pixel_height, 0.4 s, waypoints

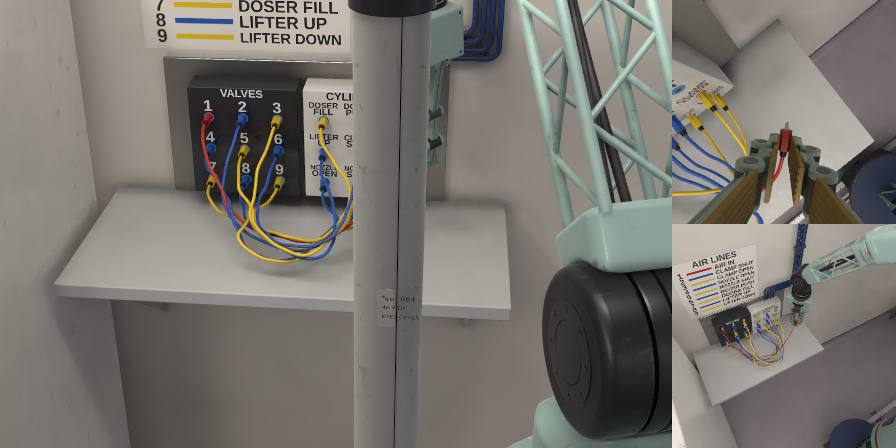R 126 669 1478, 6 100 5, 60 0 -80, 13. Camera 856, -1 48 88, 100 1 0

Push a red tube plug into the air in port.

R408133203499465500487
